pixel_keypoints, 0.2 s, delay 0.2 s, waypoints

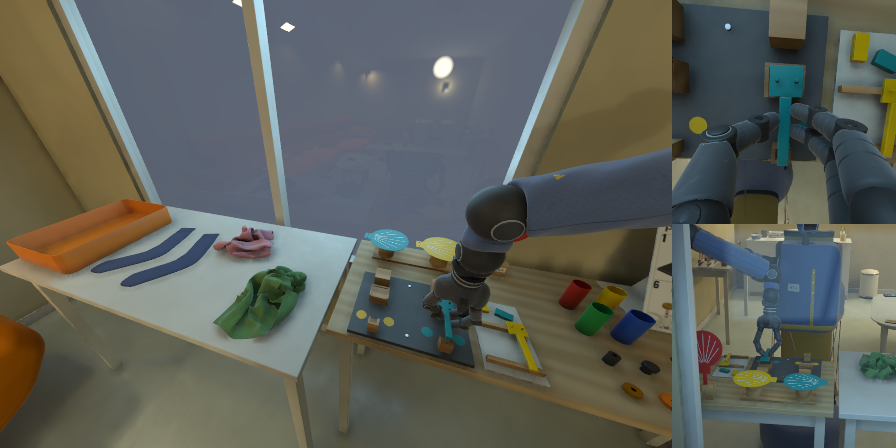R 296 244 596, 11 72 68, 95 13 -29, 11, tips 0 -16 176, 15 17 178, -15 17 178. Camera 579, 0 -87 -50

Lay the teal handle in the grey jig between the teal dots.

R619603510604636506612639512t500509496i500491497m500492497
